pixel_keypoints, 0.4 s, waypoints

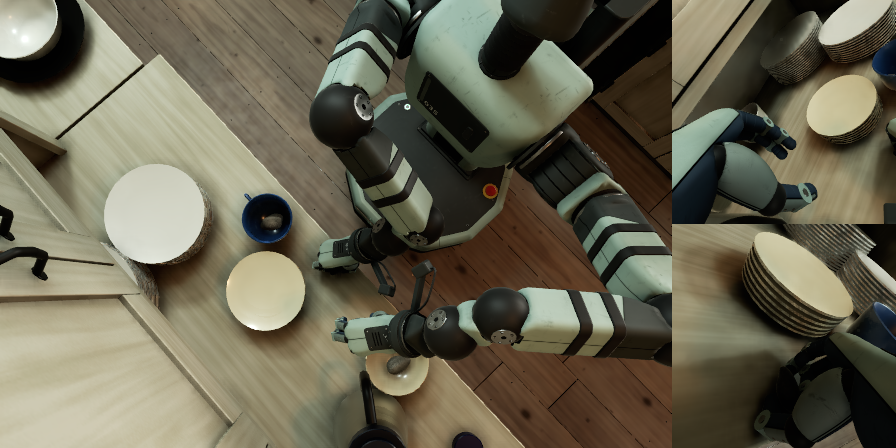R -2 92 1048, 0 37 93, -100 -5 2, 9, tips 15 23 90, 15 52 91, 5 38 53, -8 36 48. L 38 157 840, -8 2 100, 96 -25 8, 36, tips 12 -15 105, 20 -64 106, 5 -64 106, -8 -34 55. Camera 1048, -1 -13 -99

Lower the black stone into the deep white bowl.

R497538492503567493492567493t499503500i500497500m500500500r500499501 L533664500540635500504651500t500500500i500501500m500501500r500500500
